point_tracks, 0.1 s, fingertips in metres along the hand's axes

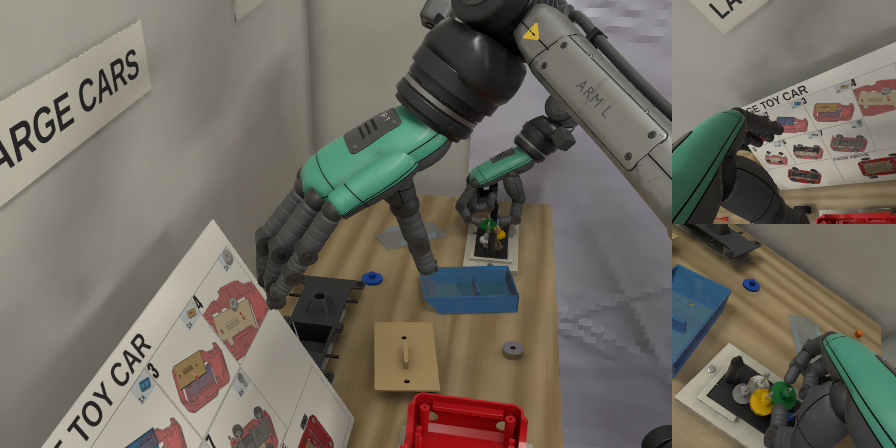R 250 6 1228, -2 95 32, -100 -5 8, 13, tips 17 27 107, 18 66 108, 6 44 68, -10 41 60, -21 40 55. L 12 34 574, 3 87 50, 99 -10 12, 96, tips 15 12 123, 21 -106 124, 4 -106 125, -13 -107 122, -28 -104 102. Base. Camera 654, -3 -87 -50
0: (493.6, 155.2, 1.190)
1: (497.4, 227.0, 1.227)
2: (477.1, 226.1, 1.229)
3 thumb: (0.017, 0.027, 0.107)
4 index: (0.018, 0.066, 0.108)
5 middle: (0.006, 0.044, 0.068)
6 ring: (-0.010, 0.041, 0.060)
7 little: (-0.021, 0.040, 0.055)
10: (347.5, 121.2, 0.515)
11: (424.2, 259.8, 0.581)
12: (275.1, 275.6, 0.567)
13 thumb: (0.015, 0.012, 0.123)
14 index: (0.021, -0.106, 0.124)
15 middle: (0.004, -0.106, 0.125)
16 ring: (-0.013, -0.107, 0.122)
17 little: (-0.028, -0.104, 0.102)
base: (0.000, 0.000, 0.000)

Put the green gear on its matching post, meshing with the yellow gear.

0: (493.6, 146.1, 1.181)
1: (498.3, 218.8, 1.218)
2: (476.2, 217.8, 1.221)
3 thumb: (0.017, 0.024, 0.107)
4 index: (0.018, 0.068, 0.108)
10: (347.2, 121.2, 0.515)
11: (423.9, 259.8, 0.581)
12: (274.8, 275.6, 0.567)
